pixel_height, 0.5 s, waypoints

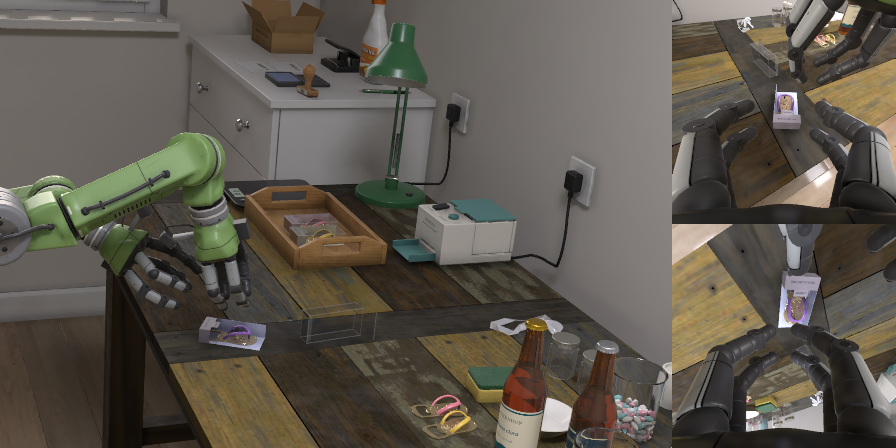R -99 739 1676, 28 94 16, 2 -18 98, 15, tips 18 -16 146, 18 16 147, -18 15 146, -18 -15 146. L -188 752 1732, 89 45 -12, -13 -1 -99, 66, tips 18 41 146, 18 -41 146, -18 -41 146, -18 41 146. Camera 837, 3 34 94, 100 -9 0

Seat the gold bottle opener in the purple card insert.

R217286119500500501501i500500500m500500500r500500500 L167267107500500500501t500500500i500500500m500500500r500500500
